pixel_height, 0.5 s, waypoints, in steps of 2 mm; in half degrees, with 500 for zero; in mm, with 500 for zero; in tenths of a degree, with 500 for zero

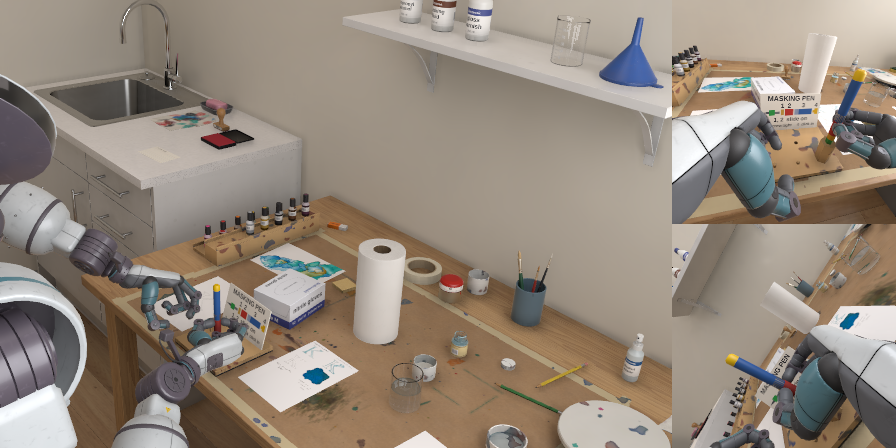R -215 984 1473, -18 4 98, 98 9 17, 0, tips 24 41 133, 27 71 135, 8 51 81. L -312 1025 1518, 42 80 -43, -71 0 -70, 27, tips 24 -25 133, 25 -91 135, 8 -54 93. Base. Camera 1854, 2 44 90, 100 -5 0

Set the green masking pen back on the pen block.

R217323432t501506498i501495497m500500500 L178323415500500500501t500500500i500500500m500500500 B500500500
